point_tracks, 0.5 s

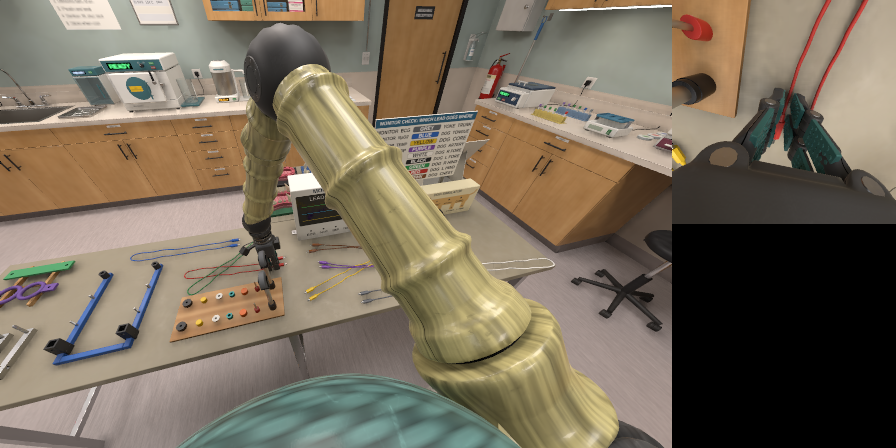R -246 158 867, 2 74 67, -26 -65 72, 11. Base. Head -16 42. Camera 1515, 0 -74 -67
0: (264.0, 242.8, 0.786)
1: (271.6, 267.0, 0.856)
2: (271.1, 260.7, 0.878)
base: (0.000, 0.000, 0.000)
head: (-0.280, 0.732)

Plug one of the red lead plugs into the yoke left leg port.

0: (266.3, 227.7, 0.755)
1: (274.1, 252.8, 0.830)
2: (273.3, 249.0, 0.844)
head: (-0.278, 0.731)
